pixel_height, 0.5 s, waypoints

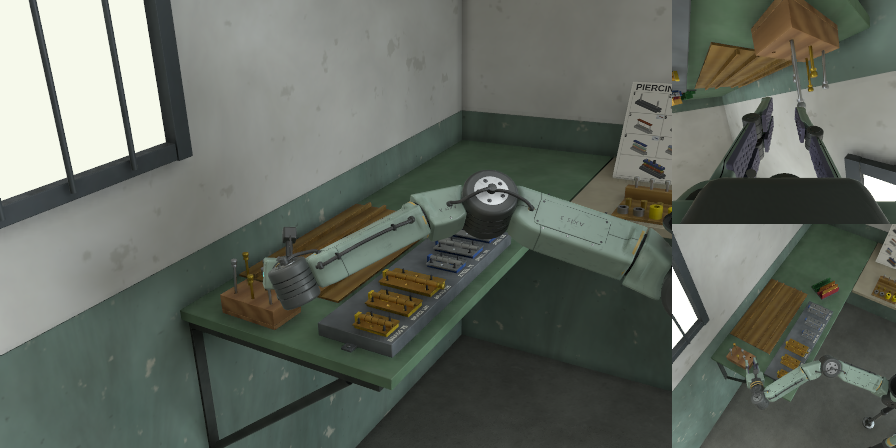R -147 615 1289, -18 32 93, -98 -17 -13, 28. Base. Camera 768, -2 38 92, 100 6 0

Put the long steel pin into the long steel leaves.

R267264155514495484500
